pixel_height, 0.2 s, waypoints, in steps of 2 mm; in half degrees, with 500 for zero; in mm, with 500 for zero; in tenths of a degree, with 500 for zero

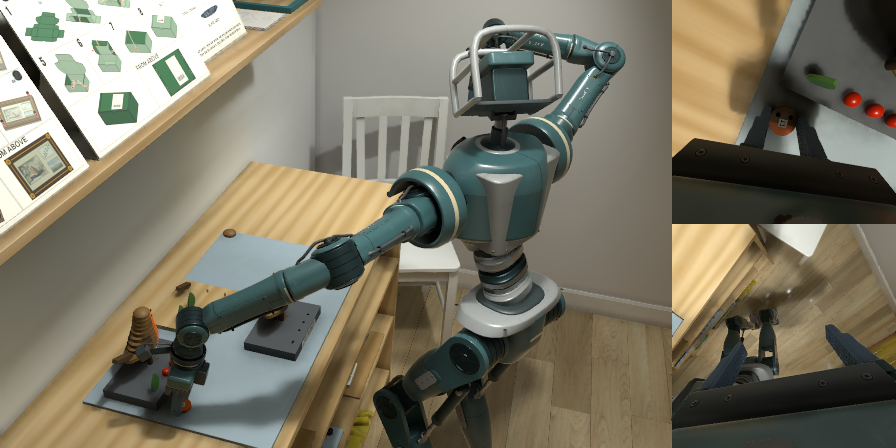R 433 792 1912, 0 100 0, 74 0 68, 110. L -300 1105 1076, -21 98 2, 9 0 100, 36. Base. Camera 1979, 1 53 85, 100 -2 0

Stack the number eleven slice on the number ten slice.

L178401437499499499490 B500500500
